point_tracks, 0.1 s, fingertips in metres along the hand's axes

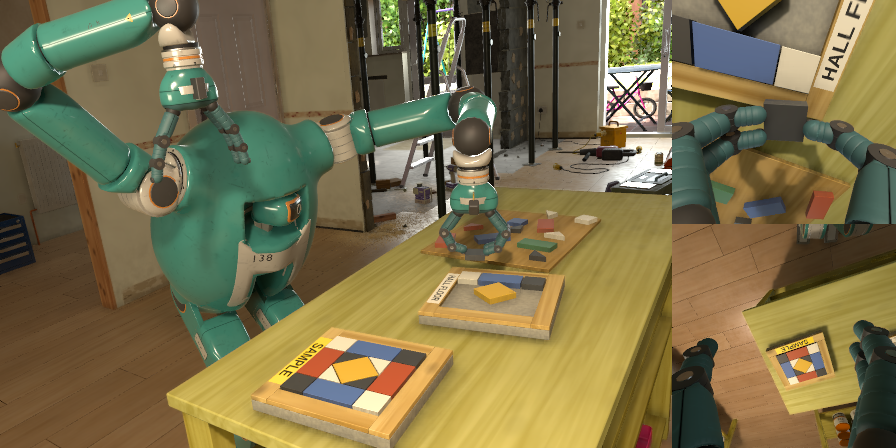R -215 -96 905, 10 95 28, 76 -26 59, 126, tips 0 -75 146, 12 74 147, -12 74 147. L 279 59 1134, 10 95 29, -96 2 29, 31, tips 0 25 130, 12 -23 131, -12 -23 131. Base. Camera 468, -10 -95 -28
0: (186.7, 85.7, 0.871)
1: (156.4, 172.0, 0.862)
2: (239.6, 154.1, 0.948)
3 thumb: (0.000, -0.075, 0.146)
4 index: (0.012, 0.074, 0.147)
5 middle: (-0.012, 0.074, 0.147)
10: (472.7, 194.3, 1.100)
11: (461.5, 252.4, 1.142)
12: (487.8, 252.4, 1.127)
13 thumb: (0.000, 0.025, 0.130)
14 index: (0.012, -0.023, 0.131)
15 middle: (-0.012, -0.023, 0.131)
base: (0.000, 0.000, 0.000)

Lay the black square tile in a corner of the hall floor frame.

0: (186.5, 85.6, 0.871)
1: (156.3, 172.0, 0.862)
2: (239.5, 154.0, 0.948)
10: (464.8, 205.2, 1.049)
11: (457.7, 265.5, 1.089)
12: (477.1, 266.0, 1.076)
13 thumb: (0.000, 0.019, 0.127)
14 index: (0.012, -0.017, 0.129)
15 middle: (-0.012, -0.017, 0.129)
